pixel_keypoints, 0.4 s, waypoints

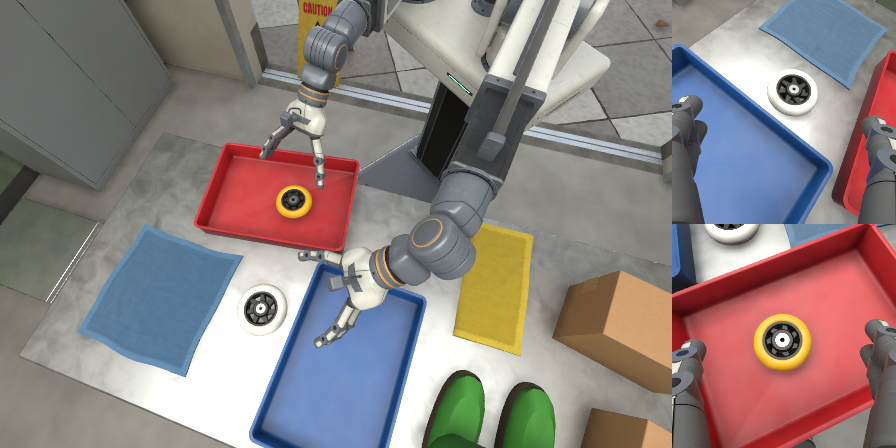R -98 -129 713, -32 79 52, -84 -49 22, 126, tips 0 -76 146, 12 74 147, -12 74 147. L -36 126 548, -70 39 60, -27 -92 29, 126, tips 0 75 145, 12 -74 147, -12 -74 147. Camera 738, -4 -39 -92

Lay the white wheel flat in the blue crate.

R471337500t500499500i500500500m500500500 L457601643431566660427674645
